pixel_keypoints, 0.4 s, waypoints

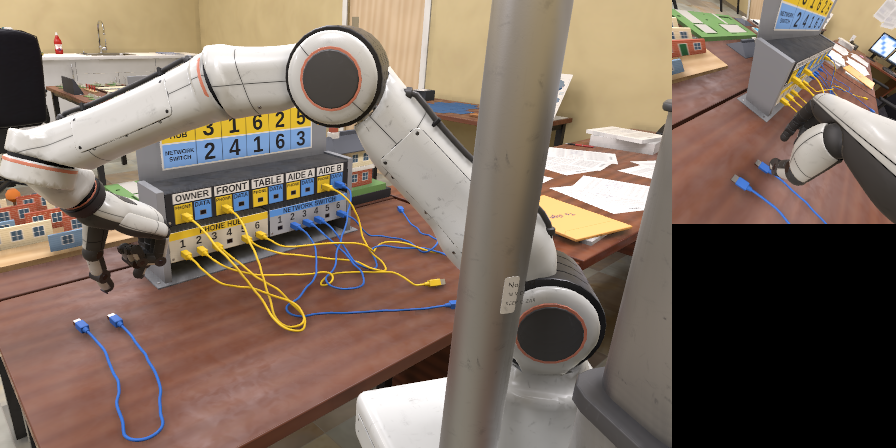R -373 90 909, -19 87 47, 57 -29 77, 23, tips 22 36 176, 22 98 178, 9 61 105, -14 57 94, -30 55 85. Base. Camera 508, 2 -93 -36

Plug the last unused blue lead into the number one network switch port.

R281527508269623502293606507t500500500i500500500m500500500r500500499l501500500 B500500500
